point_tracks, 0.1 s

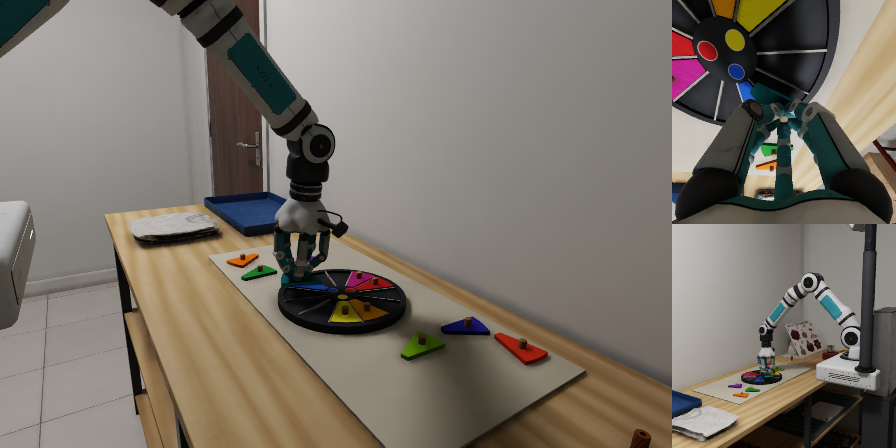R -76 92 807, -12 94 31, -98 -16 10, 8, tips 0 -12 147, 11 -4 147, 7 9 147, -7 9 147, -11 -4 147. Base. Camera 386, 3 -96 -28
0: (302.5, 211.4, 0.770)
1: (303.3, 270.6, 0.805)
2: (289.7, 268.2, 0.808)
3: (0.000, -0.012, 0.147)
4: (0.011, -0.004, 0.147)
5: (0.007, 0.009, 0.147)
6: (-0.007, 0.009, 0.147)
7: (-0.011, -0.004, 0.147)
base: (0.000, 0.000, 0.000)

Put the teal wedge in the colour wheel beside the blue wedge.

0: (303.5, 219.3, 0.774)
1: (300.7, 277.8, 0.808)
2: (290.9, 276.0, 0.809)
3: (0.000, -0.006, 0.143)
4: (0.001, -0.002, 0.142)
5: (0.002, 0.001, 0.142)
6: (-0.003, 0.003, 0.143)
7: (-0.001, -0.002, 0.142)
